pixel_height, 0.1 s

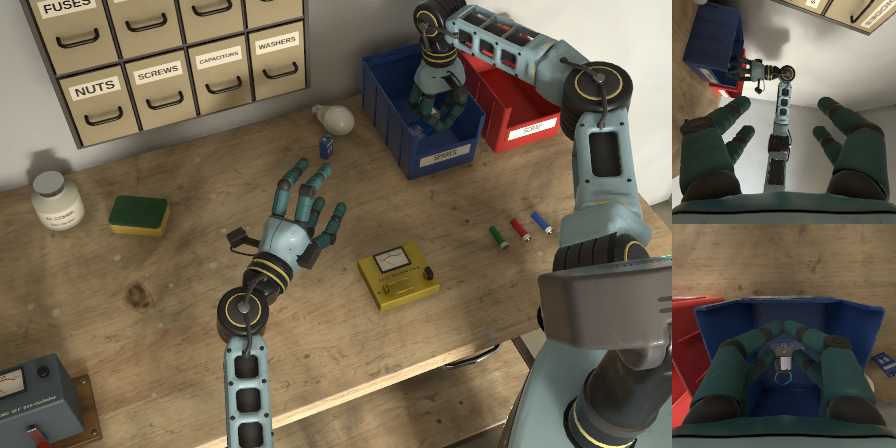R 195 954 995, 10 99 -6, -93 7 -37, 0, tips 19 -7 130, 19 6 130, -19 17 131, -19 -18 131. L -17 797 684, 45 -13 88, -25 -97 -1, 69, tips 19 43 131, 19 -43 131, -19 -43 131, -19 43 131. Camera 1060, 0 79 62, 100 -1 0

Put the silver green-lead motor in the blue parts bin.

R435134060500500501500t500501499i500497499m500496498r500504498 L320189263500500500501t500500499i500500500m500500500r500500500
